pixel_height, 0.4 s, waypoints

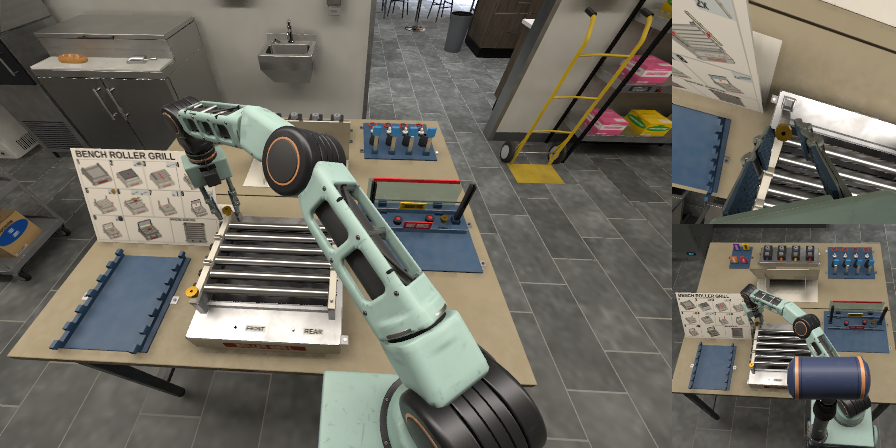R -316 563 532, -1 100 0, 87 0 48, 38. Base. Head 3 50. Camera 716, 0 76 65, 100 0 0

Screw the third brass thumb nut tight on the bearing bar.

R226208153500500500478 B500500500
